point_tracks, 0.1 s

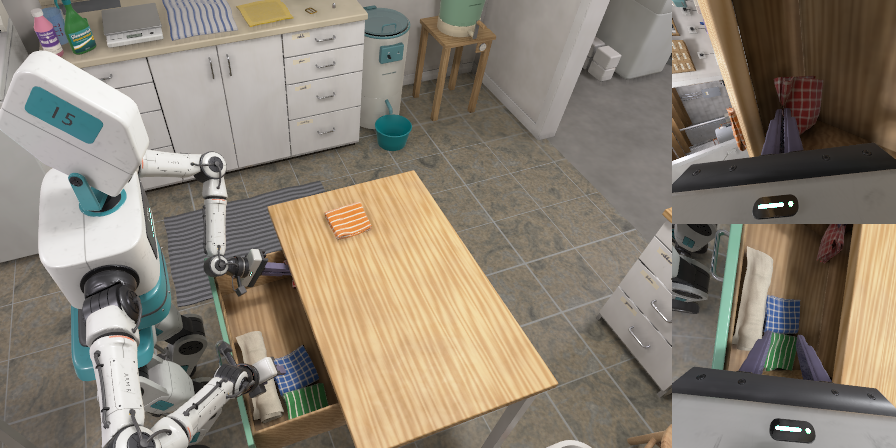R -171 406 1373, 24 23 94, 86 -49 -10, 47. L -144 151 1665, 82 10 56, -45 70 55, 3. Base. Camera 2077, 1 -66 -75
0: (253.9, 376.3, 1.260)
1: (260.8, 379.9, 1.376)
2: (281.9, 368.4, 1.370)
10: (257.4, 267.5, 1.598)
11: (289.5, 271.6, 1.671)
12: (292.3, 267.0, 1.659)
base: (0.000, 0.000, 0.000)

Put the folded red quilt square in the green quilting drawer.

0: (253.8, 376.4, 1.260)
1: (260.8, 380.0, 1.376)
2: (281.9, 368.5, 1.370)
10: (257.9, 268.0, 1.601)
11: (288.5, 273.9, 1.679)
12: (292.1, 268.8, 1.666)
